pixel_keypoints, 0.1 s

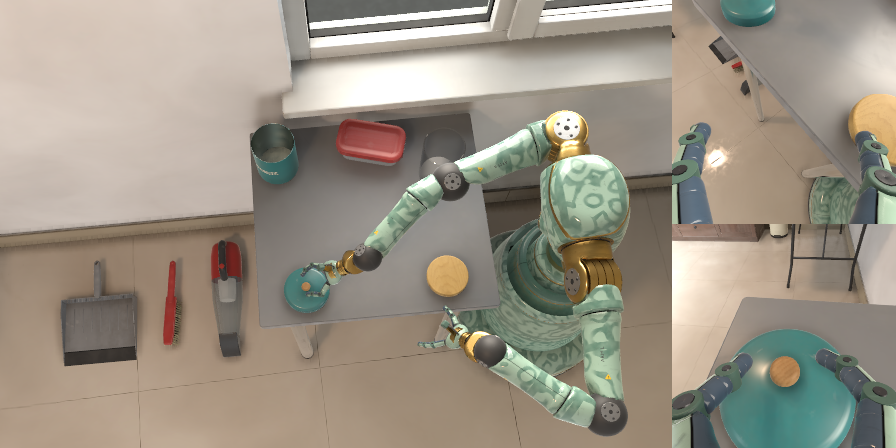R -69 141 1845, -81 39 43, -26 -91 33, 38, tips 0 -25 96, 0 24 97. L 217 228 1741, -58 -19 80, 59 -77 25, 83, tips 0 50 96, 0 -49 97. Camera 1839, -3 -34 -94

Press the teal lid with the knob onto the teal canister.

R511563508473604508468577506t500507499i500489498 L634676500
